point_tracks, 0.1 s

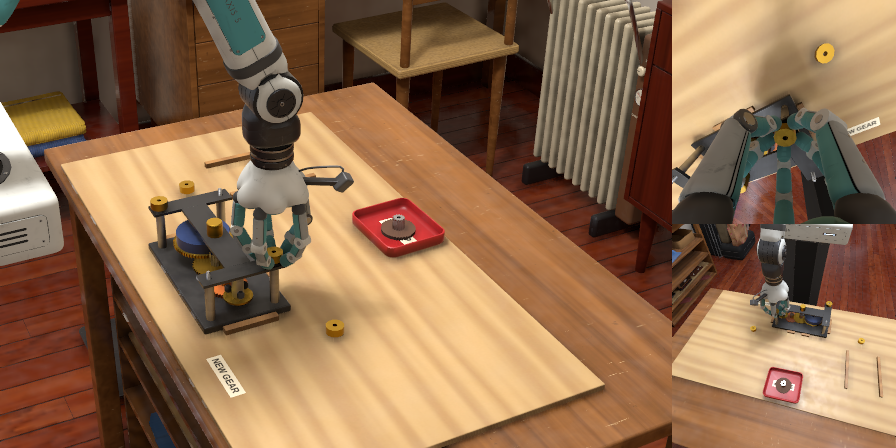R -89 40 1603, -1 85 53, -82 29 -49, 24, tips 0 -19 146, 20 -7 146, 12 17 146, -12 16 147, -18 -5 146. Base. Camera 1748, 1 -85 -53
0: (271.4, 177.8, 1.540)
1: (285.7, 246.1, 1.614)
2: (259.7, 255.4, 1.592)
3: (0.000, -0.019, 0.146)
4: (0.020, -0.007, 0.146)
5: (0.012, 0.017, 0.146)
6: (-0.012, 0.016, 0.147)
7: (-0.018, -0.005, 0.146)
base: (0.000, 0.000, 0.000)

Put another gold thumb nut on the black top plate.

0: (271.3, 178.1, 1.540)
1: (288.5, 245.4, 1.616)
2: (256.5, 256.9, 1.590)
3: (0.000, -0.026, 0.146)
4: (0.025, -0.008, 0.146)
5: (0.015, 0.022, 0.146)
6: (-0.016, 0.021, 0.146)
7: (-0.025, -0.008, 0.146)
